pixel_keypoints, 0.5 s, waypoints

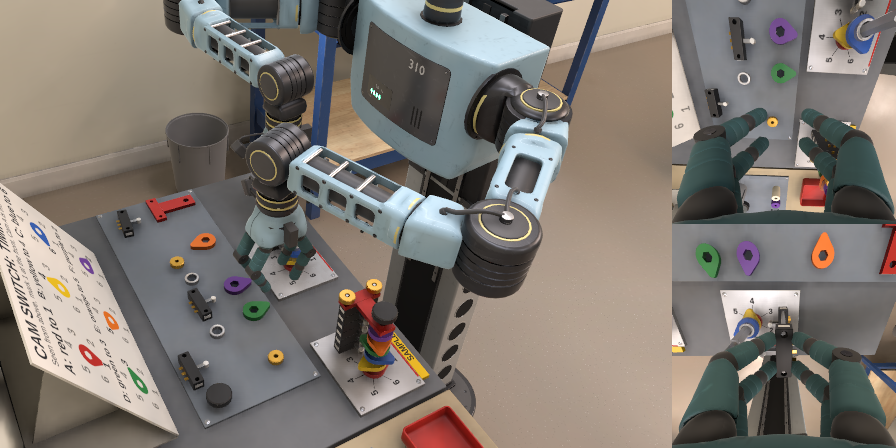R -99 -60 1191, -10 74 66, -53 -60 60, 13, tips 19 -14 131, 19 15 131, -19 14 131, -19 -15 131. L -95 73 1034, -9 75 66, 82 -31 47, 35, tips 18 26 131, 19 -25 131, -19 -25 131, -19 25 131. Camera 887, 9 -75 -65

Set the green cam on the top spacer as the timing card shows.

R446365501446453504441444497t500506498i500489496m500489496r500510496 L418524588433594581402612581t500500500i500500500m500500500r500500500
